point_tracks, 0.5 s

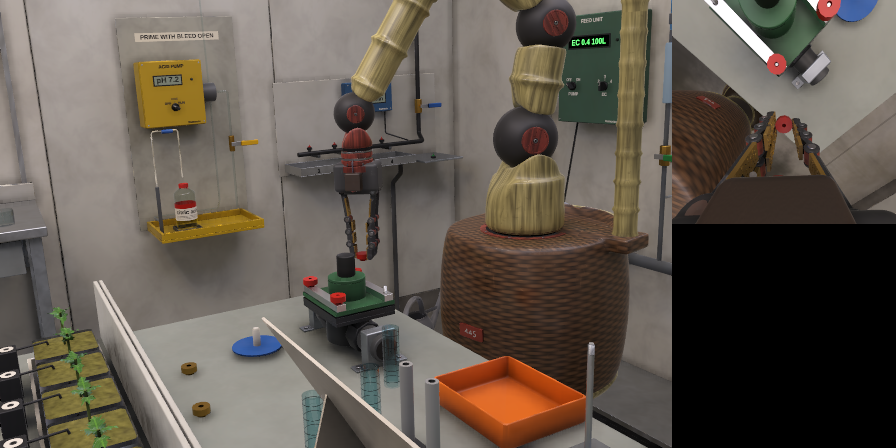R 55 49 1415, 7 97 22, -96 0 30, 25. Camera 513, -5 -97 -23
0: (358.1, 189.8, 1.388)
1: (372.2, 246.7, 1.408)
2: (351.2, 246.5, 1.421)

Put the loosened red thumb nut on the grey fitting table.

0: (360.1, 239.4, 1.416)
1: (366.9, 296.8, 1.425)
2: (359.4, 291.5, 1.461)
